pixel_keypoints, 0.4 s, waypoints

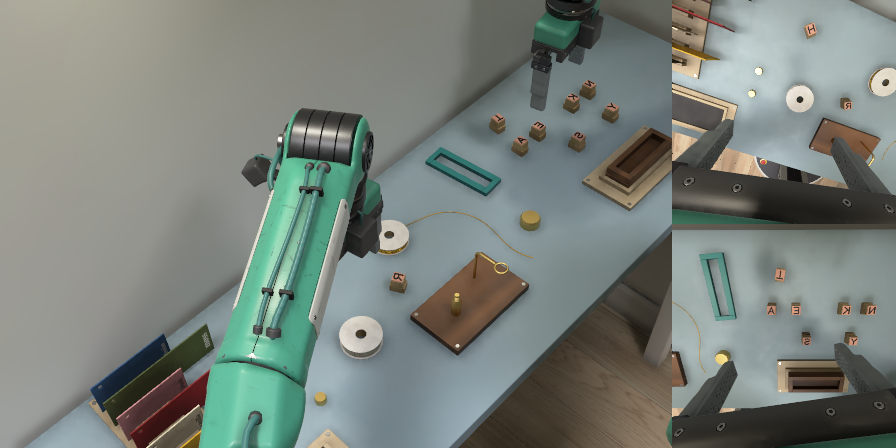R 321 -212 1251, 7 65 75, 58 -64 50, 110. L 7 60 1006, 7 65 75, 58 -64 50, 110. Camera 1785, -7 -65 -76

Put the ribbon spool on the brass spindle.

R730177500 L501482518529542508485625524
